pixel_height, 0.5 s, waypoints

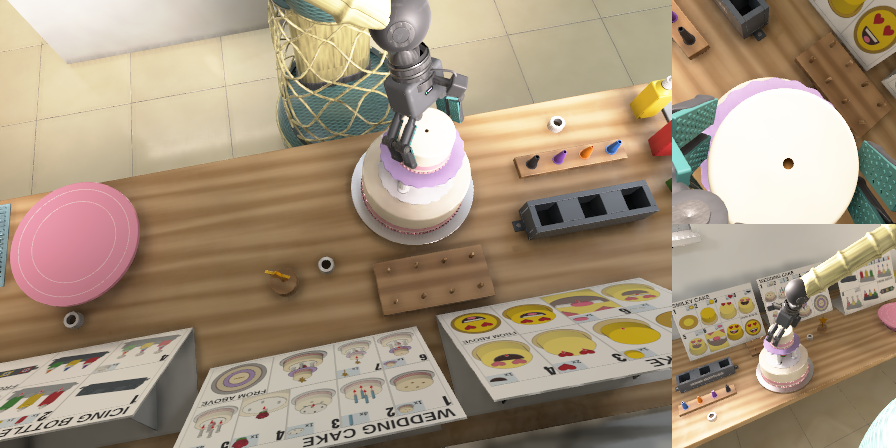R 125 692 399, 28 91 -29, -70 -1 -71, 112. Base. Camera 915, -5 94 33, 100 6 0

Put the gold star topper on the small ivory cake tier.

R424128268500498500494 B500500500
